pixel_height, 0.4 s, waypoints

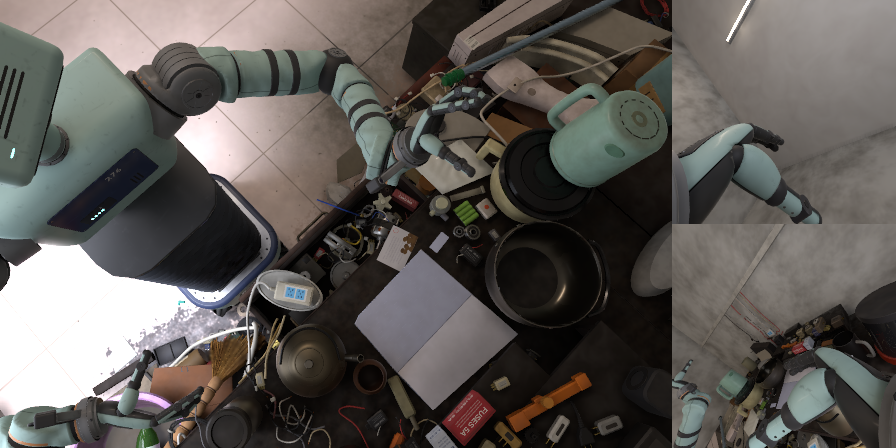R -258 742 -87, 59 9 80, 78 21 -59, 81, tips 13 -10 103, 18 89 104, 3 90 105. L 182 572 237, 63 -58 -52, 6 70 -71, 81, tips 13 10 103, 18 -89 104, 3 -90 105. Camera 1135, 0 98 20, 100 0 0

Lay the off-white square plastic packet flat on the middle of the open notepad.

R171374393501500500500 L459190285578509547500t500500500i500500500m500500500
